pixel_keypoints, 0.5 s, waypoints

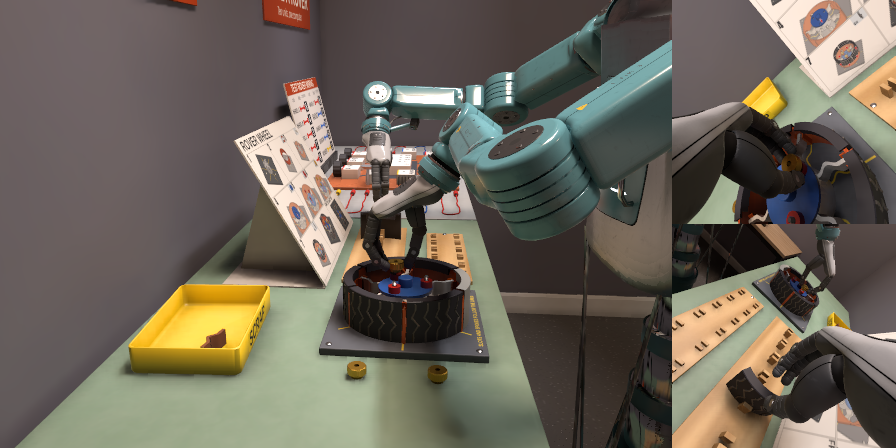R 98 -61 1277, 2 96 27, -14 27 -95, 24, tips 15 27 125, 24 66 125, 7 66 125. L 93 56 910, 2 96 27, 100 -1 -6, 20, tips 15 -28 125, 24 -63 125, 7 -63 126. Base. Camera 387, -2 -96 -27

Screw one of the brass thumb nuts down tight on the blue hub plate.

R544374499545453497543460501t500500500i500500500m500500500 L560440500563556490555550509t501484495i499507498m499506497 B499500500
